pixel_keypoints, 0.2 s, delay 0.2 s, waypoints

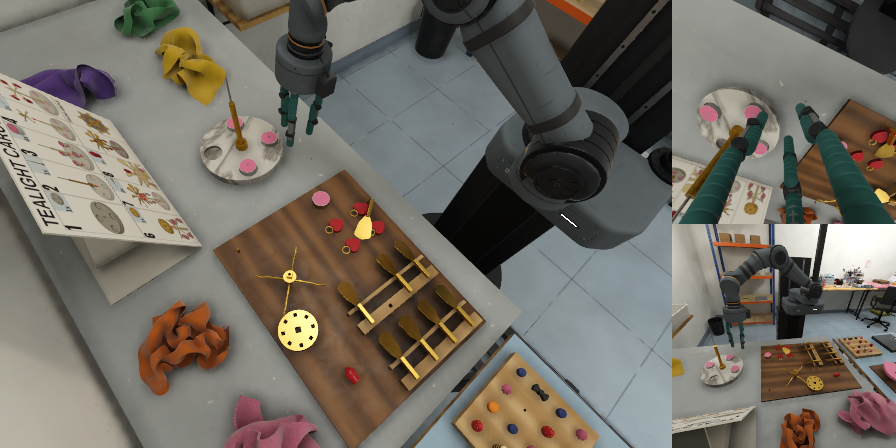R -91 -209 791, -19 49 85, 94 -15 29, 52. Base. Camera 700, 8 -45 -89

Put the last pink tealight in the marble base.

R483354453463419465495408462
